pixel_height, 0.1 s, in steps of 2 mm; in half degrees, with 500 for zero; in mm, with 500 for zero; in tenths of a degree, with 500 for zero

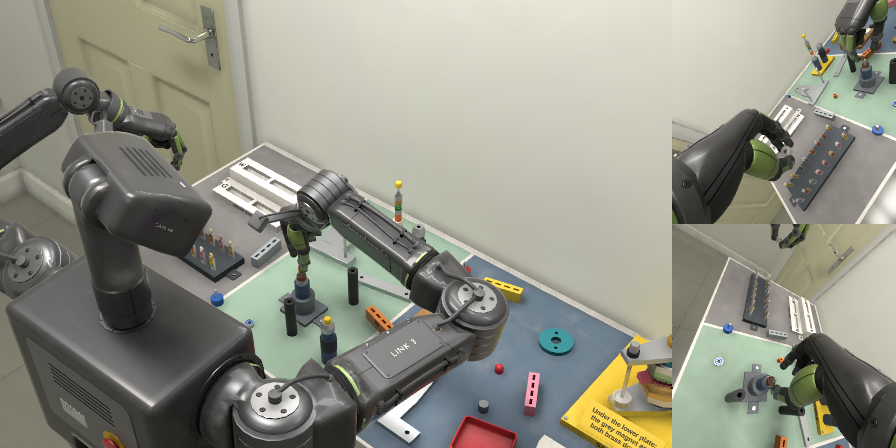R -100 997 1156, 0 100 0, -39 1 92, 15, tips 15 25 125, 15 68 126, 6 43 74, -10 40 66, -21 39 60. L -345 927 1331, 7 100 2, -92 7 -39, 10, tips 15 -34 124, 24 -58 125, 6 -60 125, -10 -43 56, -22 -42 51. Base. Camera 1926, -2 62 78, 100 3 0

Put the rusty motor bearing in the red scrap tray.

R297257463500500500501t500501500i500500500m500500499l500500500 L164169499500500500490t501488497i499506498m500505498r500500500l500500500
